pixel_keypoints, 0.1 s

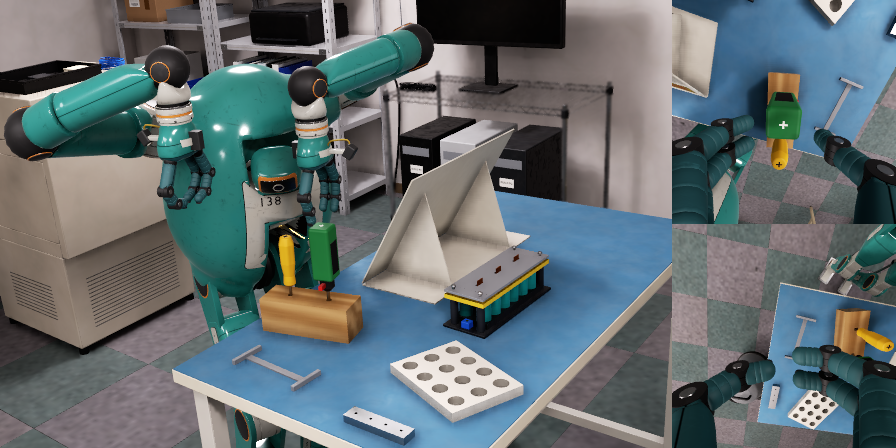R -251 -32 1445, 9 93 35, 43 -36 83, 14, tips 0 -16 129, 12 15 131, -12 15 131. L -30 -25 1589, 8 93 35, -41 35 -84, 58, tips 0 38 146, 12 -37 147, -12 -37 147. Base. Camera 793, -8 -93 -35

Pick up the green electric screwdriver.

R342369500348475501358467499t500500500i500499500m500500500 L478394503474498503493475505t500500500i500500500m500500500 B500500500
